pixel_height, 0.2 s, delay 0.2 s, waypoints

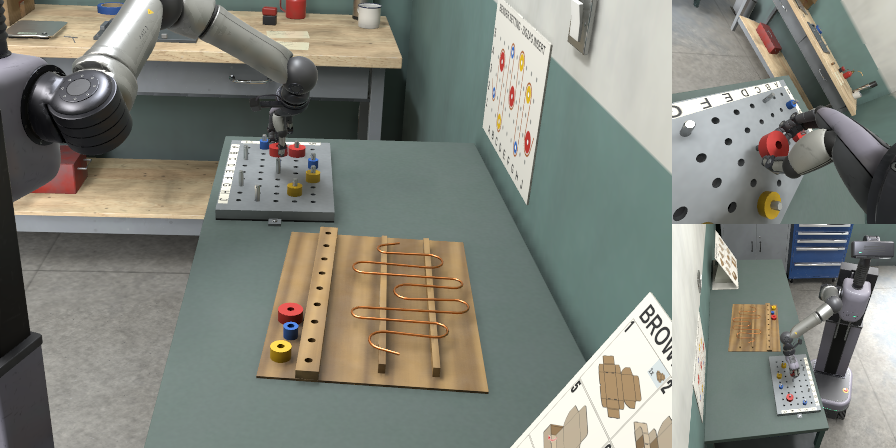R -92 606 1626, 0 100 0, -29 0 96, 29, tips 13 17 104, 21 59 105, 5 59 105, -8 36 47. Base. Camera 689, 2 43 90, 100 -4 0

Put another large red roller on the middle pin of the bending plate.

R278148074501501500486t502517496i499490498m500493498r500500500 B500500501
